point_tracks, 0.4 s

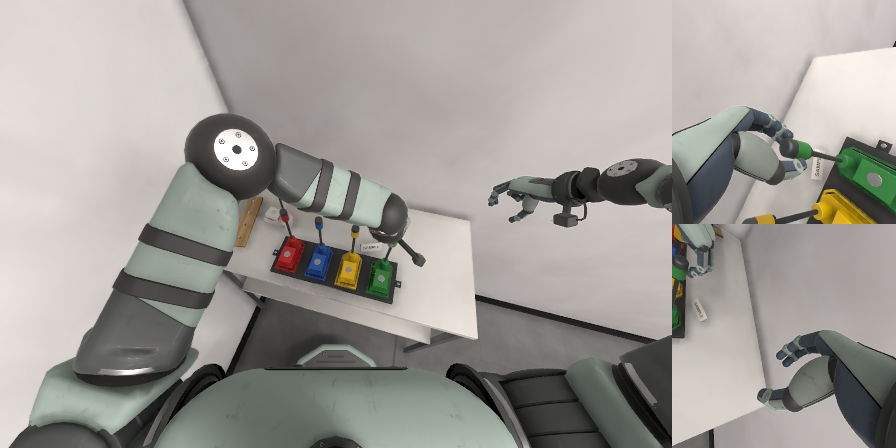R 399 -34 533, 0 56 83, -43 -75 50, 42, tips 13 12 104, 20 67 105, 5 66 105, -9 34 55. L 158 40 607, -3 55 84, -58 67 -46, 27, tips 13 -20 104, 19 -60 105, 5 -59 106, -8 -36 48. Base. Head 0 56. Camera 1556, 0 -56 -83
0: (541.1, 171.0, 0.433)
1: (513.4, 218.5, 0.517)
2: (492.4, 199.7, 0.549)
3: (0.013, 0.012, 0.104)
4: (0.020, 0.067, 0.105)
5: (0.005, 0.066, 0.105)
6: (-0.009, 0.034, 0.055)
10: (406.3, 211.4, 0.507)
11: (389.1, 243.9, 0.596)
12: (397.2, 231.7, 0.618)
13: (0.013, -0.020, 0.104)
14: (0.019, -0.060, 0.105)
15: (0.005, -0.059, 0.106)
16: (-0.008, -0.036, 0.048)
base: (0.000, 0.000, 0.000)
head: (-0.002, 0.977)

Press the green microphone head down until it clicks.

3: (0.013, 0.011, 0.104)
6: (-0.009, 0.034, 0.054)
10: (406.8, 209.4, 0.502)
11: (389.2, 243.0, 0.590)
12: (398.1, 229.6, 0.614)
13: (0.012, -0.017, 0.104)
14: (0.020, -0.062, 0.105)
15: (0.005, -0.062, 0.105)
16: (-0.008, -0.034, 0.054)
